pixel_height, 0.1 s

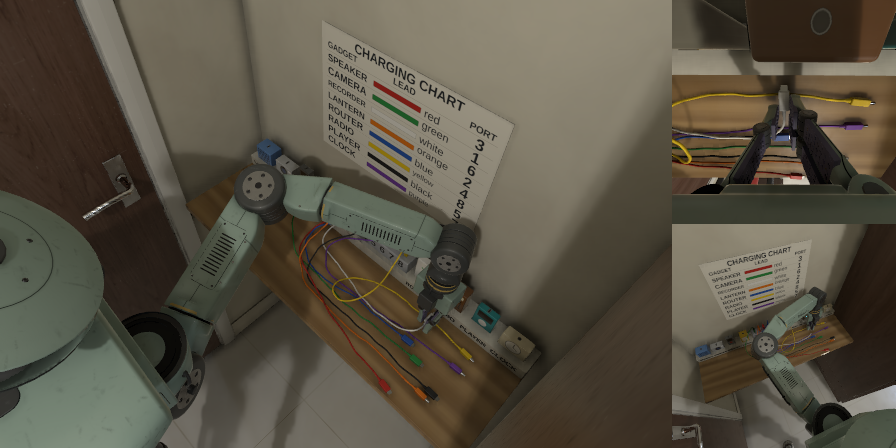R 205 926 473, -3 100 -4, 70 0 -71, 12. Base. Camera 960, 1 79 62, 100 -1 0

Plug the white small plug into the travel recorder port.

R429315034500500501497
